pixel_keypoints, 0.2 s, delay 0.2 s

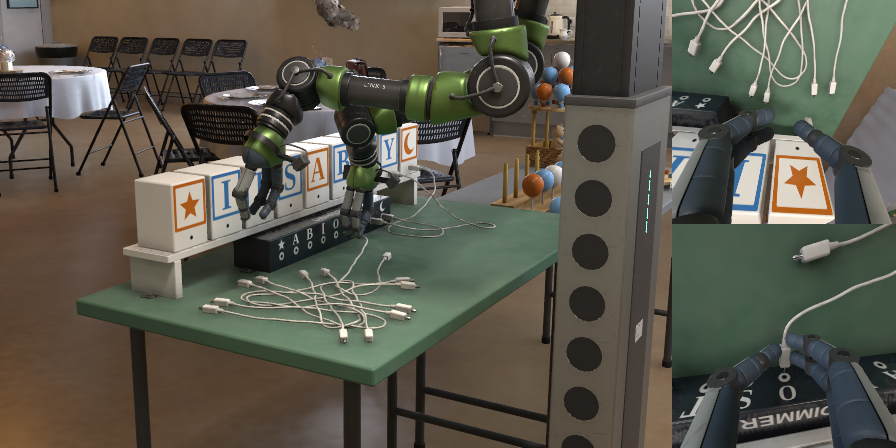R 45 12 1999, -12 98 14, -47 7 -88, 5, tips 0 -11 145, 12 10 147, -12 12 148. L -146 -24 1655, -21 91 36, -53 20 -82, 21, tips 0 20 145, 12 -18 146, -12 -18 146. Base. Camera 1328, -1 -97 -24

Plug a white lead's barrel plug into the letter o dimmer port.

R524427503519510502514512505t500516493i500489495m500485494 L429382500409482499424475501t500500500i500500500m500500500 B500500500
